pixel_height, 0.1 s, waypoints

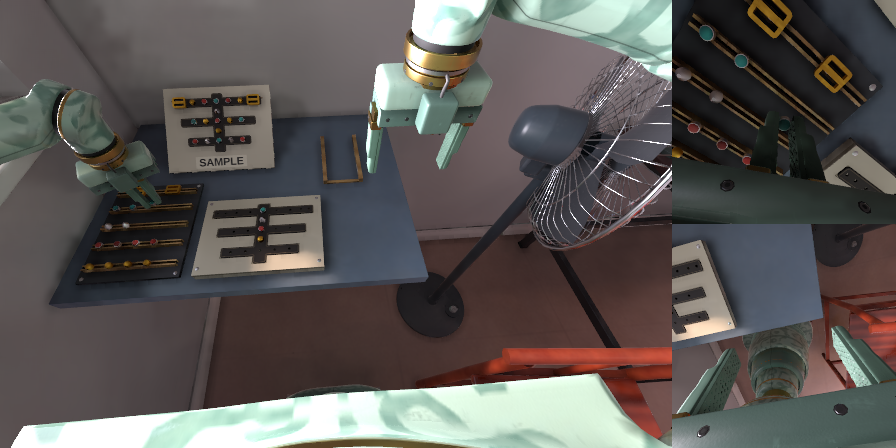R 101 264 283, 0 100 0, 100 0 8, 90. L -397 452 364, 1 100 2, 85 -2 52, 12. Base. Camera 506, 0 83 55, 100 0 0

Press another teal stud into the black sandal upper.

R407160241499499500500 L176209056499505500489 B500500500
